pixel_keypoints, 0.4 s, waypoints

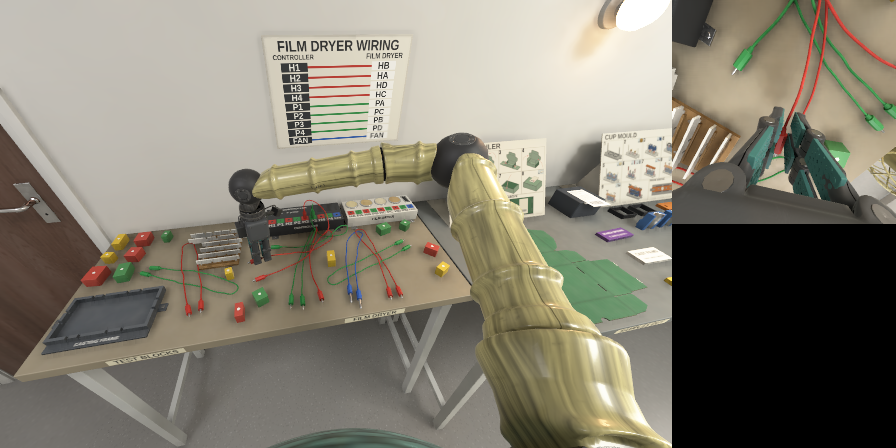R -224 93 759, -4 79 61, 49 54 -68, 13. Base. Head -17 38. Camera 609, 0 -79 -61

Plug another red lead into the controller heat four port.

R427468460438512473442516489 B500500500
